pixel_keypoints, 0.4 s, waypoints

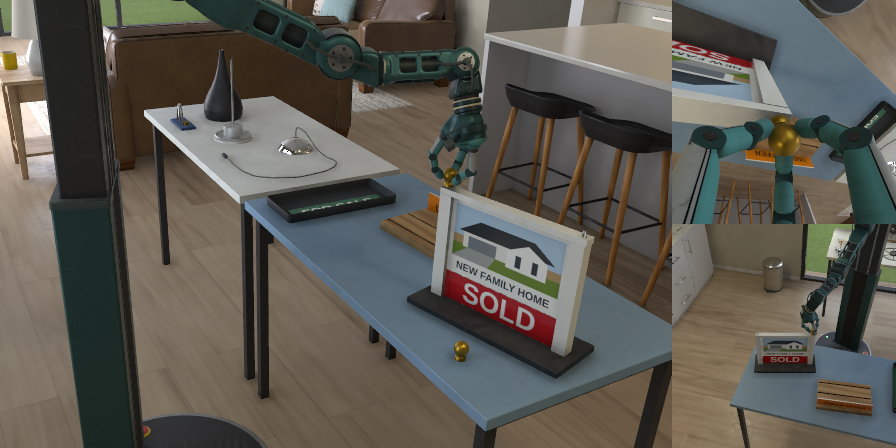R 253 -110 1646, -17 77 61, -49 -61 62, 25, tips 0 -21 152, 18 10 152, -18 11 152. Base. Camera 890, 3 -91 -41

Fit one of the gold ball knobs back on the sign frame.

R614356499611430502615419498t500512495i487488492m514489492 B500500500
